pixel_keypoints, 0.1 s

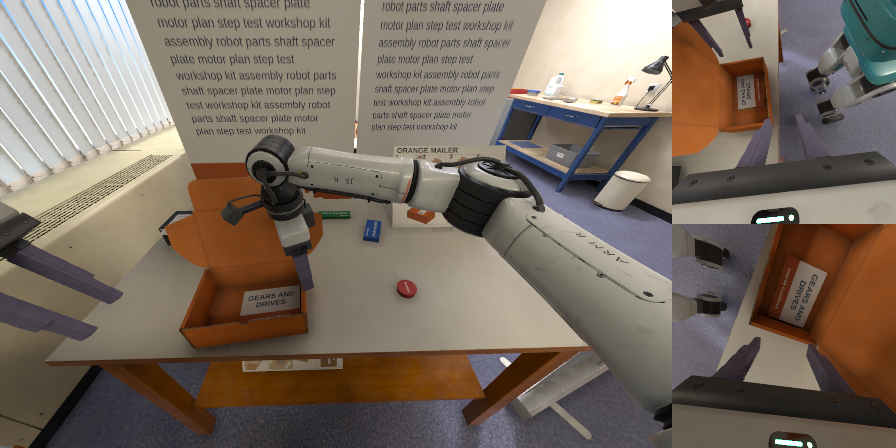R -77 98 506, 7 74 67, -36 -61 71, 86. L -339 124 316, 50 66 57, 14 59 -80, 44. Base. Head -15 36. Camera 1322, 0 -81 -59

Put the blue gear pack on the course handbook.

R479500481498582496478533488 L145559500243662500276601500
